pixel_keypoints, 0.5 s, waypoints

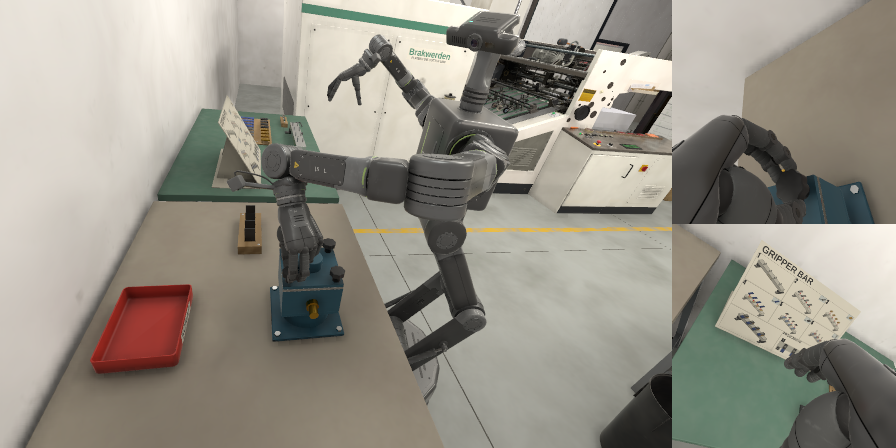R 35 -488 1269, -13 83 54, -99 -12 -5, 96, tips 15 -12 123, 21 106 124, 4 106 125, -13 107 122, -28 104 102. L -94 96 670, -13 83 55, -46 -54 71, 23, tips 16 -27 124, 23 -66 125, 6 -64 125, -10 -43 56, -22 -42 51. Base. Camera 641, 13 -83 -54

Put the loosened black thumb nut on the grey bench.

R512265499522317499493311499 L459484484452552477458564494t502481495i499511497m500508497r500500500l501501500 B499499500
